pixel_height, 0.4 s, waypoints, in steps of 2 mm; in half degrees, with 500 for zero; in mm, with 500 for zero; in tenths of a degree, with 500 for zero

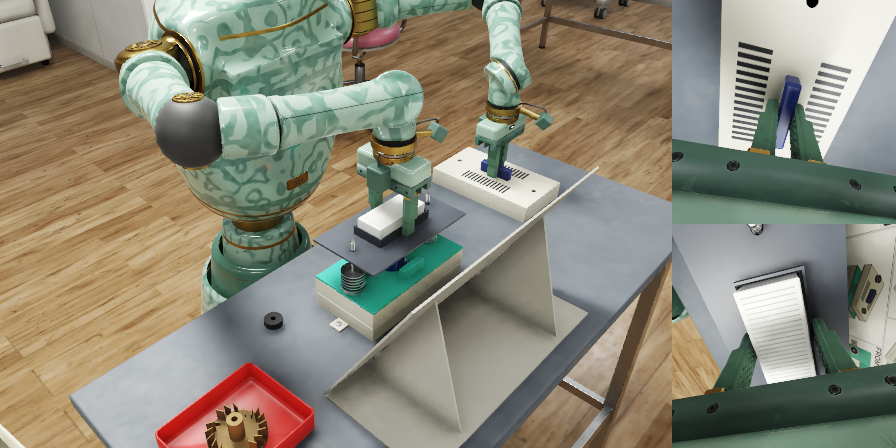R 75 586 831, 1 100 1, 71 0 -70, 56. L 319 687 1149, 1 100 -1, -71 0 -70, 13. Base. Camera 1536, -2 58 81, 100 3 0

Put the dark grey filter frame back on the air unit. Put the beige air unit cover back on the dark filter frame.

R393219475500500500490 L494168425500500500487 B500500500
